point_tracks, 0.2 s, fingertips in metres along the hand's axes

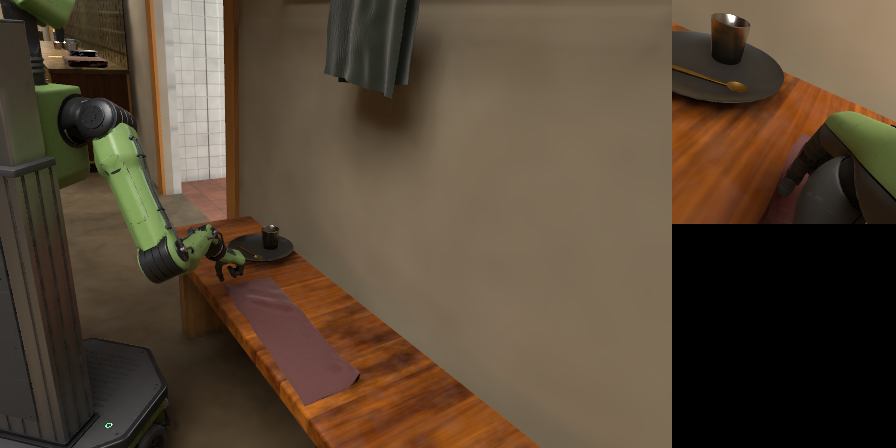R -348 169 1532, -21 80 56, 80 -19 57, 16, tips 15 25 124, 16 69 125, 7 43 74, -10 40 66. Camera 796, 7 -93 -37
0: (230.9, 246.5, 1.465)
1: (222.4, 276.6, 1.522)
2: (232.8, 273.8, 1.543)
3 thumb: (0.015, 0.025, 0.124)
4 index: (0.016, 0.069, 0.125)
5 middle: (0.007, 0.043, 0.074)
6 ring: (-0.010, 0.040, 0.066)

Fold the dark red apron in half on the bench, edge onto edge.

0: (228.2, 236.3, 1.460)
1: (220.2, 267.1, 1.516)
2: (230.8, 264.4, 1.537)
3 thumb: (0.015, 0.024, 0.124)
4 index: (0.015, 0.069, 0.125)
5 middle: (0.006, 0.043, 0.074)
